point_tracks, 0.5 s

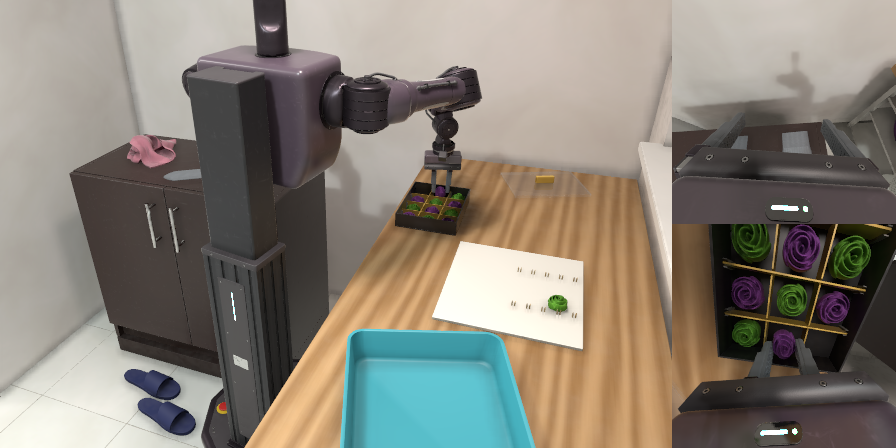R 333 -114 1785, 3 88 48, -99 -3 11, 32. L -164 -398 1933, 24 23 94, 88 35 -31, 110. Base. Camera 809, -2 -88 -48
0: (442.1, 152.0, 1.727)
1: (447.9, 187.5, 1.782)
2: (431.3, 187.1, 1.788)
10: (275.7, 91.9, 1.820)
11: (303.8, 113.0, 1.913)
12: (271.4, 102.1, 1.953)
base: (0.000, 0.000, 0.000)

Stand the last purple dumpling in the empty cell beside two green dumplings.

0: (442.1, 152.0, 1.727)
1: (450.0, 187.5, 1.782)
2: (429.3, 187.1, 1.789)
10: (275.7, 91.9, 1.819)
11: (303.8, 113.0, 1.913)
12: (271.4, 102.1, 1.953)
